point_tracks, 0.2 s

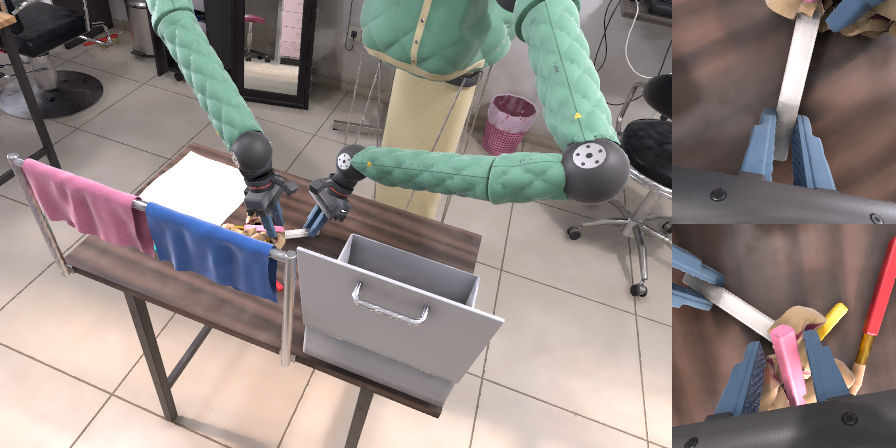R -146 7 1169, 16 78 61, -31 63 -71, 34. L -64 13 1230, -52 75 41, -47 -65 60, 15. Camera 1653, 10 -72 -69
0: (261.4, 184.6, 1.096)
1: (278.7, 218.8, 1.188)
2: (269.6, 233.0, 1.150)
10: (334.1, 191.1, 1.182)
11: (306.5, 223.7, 1.241)
12: (312.6, 232.7, 1.220)

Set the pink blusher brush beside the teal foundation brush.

0: (261.5, 184.9, 1.095)
1: (278.3, 219.8, 1.186)
2: (270.2, 232.4, 1.152)
10: (334.3, 190.9, 1.182)
11: (307.1, 224.4, 1.238)
12: (312.0, 231.7, 1.221)
